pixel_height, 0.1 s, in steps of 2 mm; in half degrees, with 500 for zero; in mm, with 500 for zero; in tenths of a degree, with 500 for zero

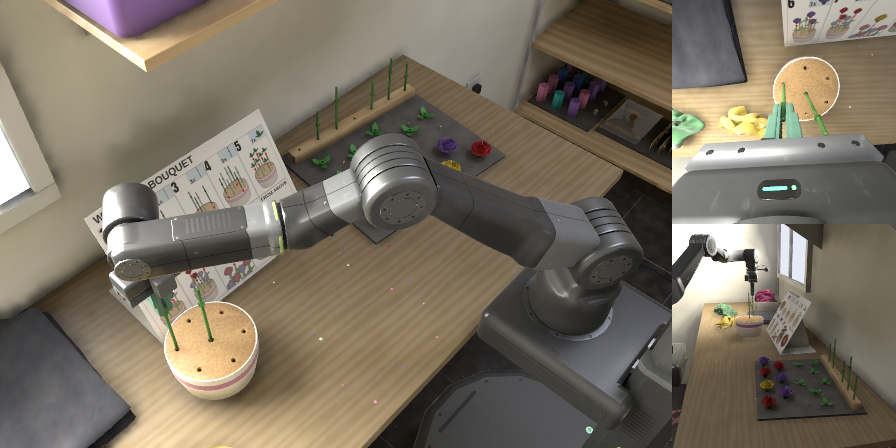R -289 930 627, 0 100 0, 69 0 72, 5. Base. Camera 1988, 0 76 65, 100 0 0

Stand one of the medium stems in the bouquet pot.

R162308524500500500499 B500500500
